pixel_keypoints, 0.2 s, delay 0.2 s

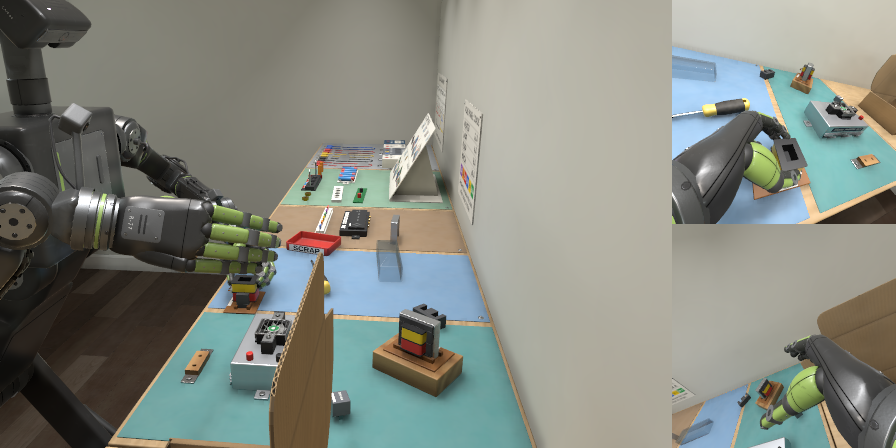R -123 5 640, 52 14 84, 85 7 -53, 96, tips 15 -12 123, 21 106 124, 4 106 125, -13 107 122, -28 104 102. L -197 124 1160, -8 81 -58, -100 -3 9, 47, tips 16 -15 124, 24 -76 126, 6 -77 125, -10 -43 56, -22 -41 51. Base. Camera 551, 0 -94 -33

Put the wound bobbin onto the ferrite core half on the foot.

R319482500 L419515500396581500423583500t501501500i500499500m500499500r500501500l501500501 B500500500
